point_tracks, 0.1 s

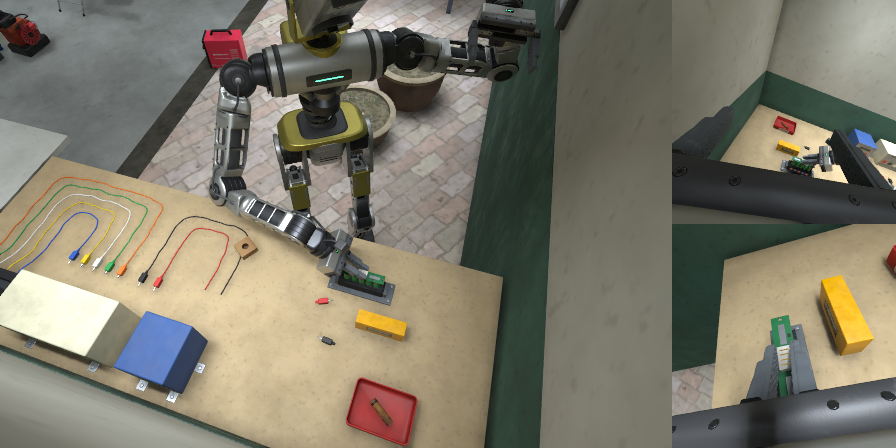R 69 125 1035, 74 53 41, -31 81 -49, 15. L 338 -331 802, -17 94 -31, -98 -17 3, 110. Base. Camera 1053, -2 -52 -85
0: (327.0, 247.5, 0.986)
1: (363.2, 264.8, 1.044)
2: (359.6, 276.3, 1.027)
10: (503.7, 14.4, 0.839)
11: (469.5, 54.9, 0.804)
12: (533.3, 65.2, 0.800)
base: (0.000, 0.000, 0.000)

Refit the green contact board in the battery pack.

0: (326.9, 248.3, 0.992)
1: (362.3, 267.7, 1.046)
2: (360.1, 274.6, 1.036)
